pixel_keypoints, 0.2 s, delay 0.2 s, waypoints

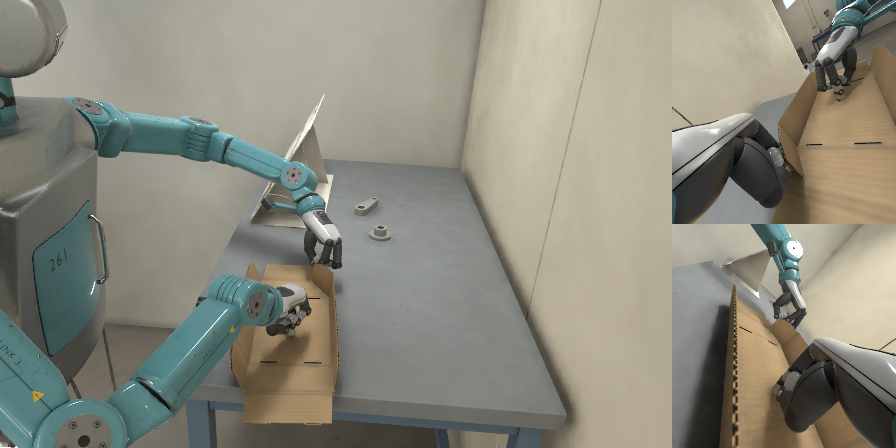R -79 194 1010, 12 76 64, 53 -59 61, 0, tips 21 44 80, 18 45 124, 6 44 74. L -30 109 1171, -5 99 14, -69 -14 71, 0, tips 21 -44 80, 18 -46 124, 6 -44 74. Base. Camera 618, 5 -91 -42

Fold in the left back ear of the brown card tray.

R444595504453669503459657503t500500500i499504501m500500500 L463497469468583460473584458t501500501i499496501m500500500 B500501500
